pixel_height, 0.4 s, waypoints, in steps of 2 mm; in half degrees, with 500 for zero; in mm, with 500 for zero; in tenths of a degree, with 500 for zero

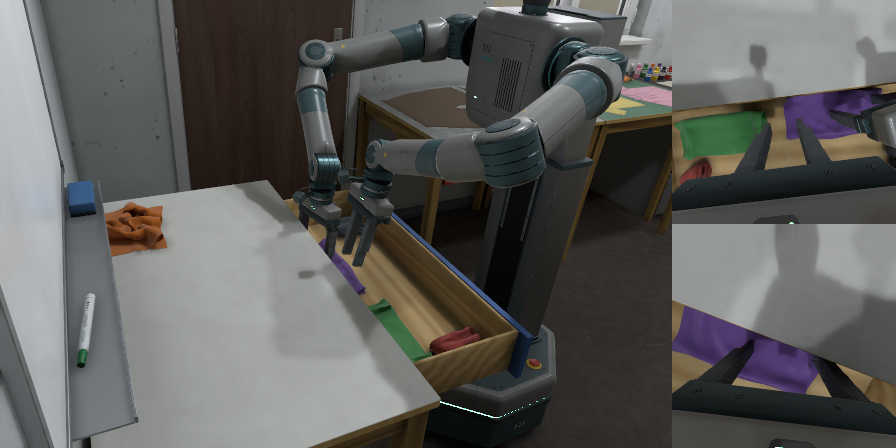R -23 797 1224, -8 99 -7, -62 1 79, 109. L 75 687 1061, -22 97 -10, -44 0 90, 46. Base. Camera 1469, 2 49 87, 100 -5 0

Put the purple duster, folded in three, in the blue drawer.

R315256335499500499508 L352254391
